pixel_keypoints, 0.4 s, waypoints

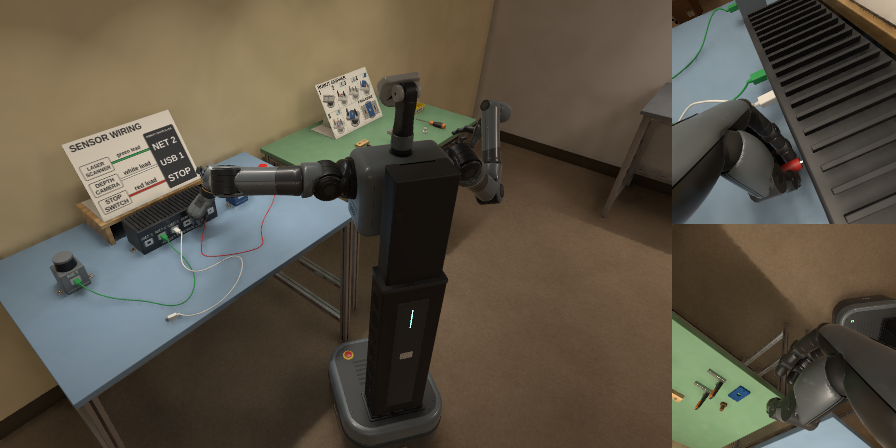R 516 -370 1945, -83 -8 56, 17 91 38, 26, tips 17 25 124, 25 68 125, 6 68 125, -13 41 66. L -528 -19 1764, -5 51 86, 62 -66 43, 11, tips 17 -28 124, 24 -55 125, 6 -55 125, -13 -40 67. Base. Camera 1091, 0 -80 -60

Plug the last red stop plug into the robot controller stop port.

R645370500617365501618376499t500500501i500500500m500500500r500500500 L358466501367489499363494502t505457479i499520490m500518488r500500497 B500500499
